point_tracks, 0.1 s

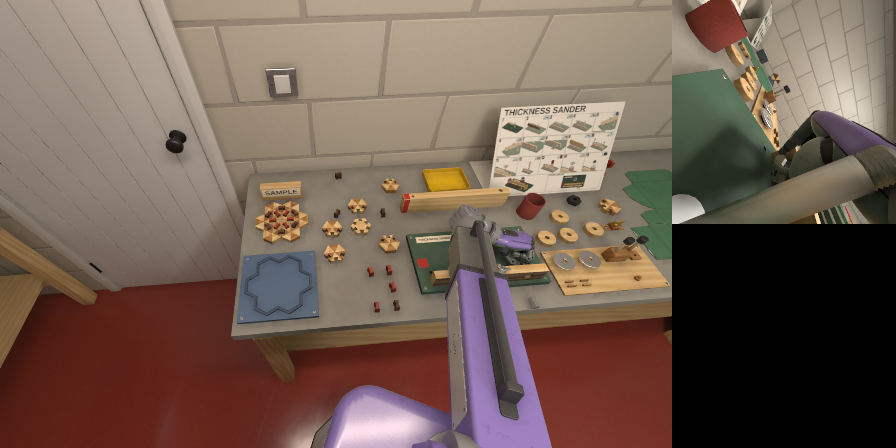R 541 108 904, 43 82 38, 89 -33 -31, 0, tips 15 34 122, 16 63 122, 7 32 76, -8 29 69, -16 30 59. Base. Camera 831, 0 -60 -80
0: (511.8, 226.6, 0.858)
1: (517.1, 261.2, 0.907)
2: (524.5, 259.2, 0.901)
3: (0.015, 0.034, 0.122)
4: (0.016, 0.063, 0.122)
5: (0.007, 0.032, 0.076)
6: (-0.008, 0.029, 0.069)
7: (-0.016, 0.030, 0.059)
base: (0.000, 0.000, 0.000)

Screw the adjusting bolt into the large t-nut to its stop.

0: (512.2, 226.4, 0.858)
1: (516.8, 261.2, 0.907)
2: (524.2, 259.3, 0.901)
3: (0.015, 0.035, 0.122)
4: (0.016, 0.062, 0.122)
5: (0.007, 0.033, 0.077)
6: (-0.008, 0.029, 0.070)
7: (-0.016, 0.030, 0.060)
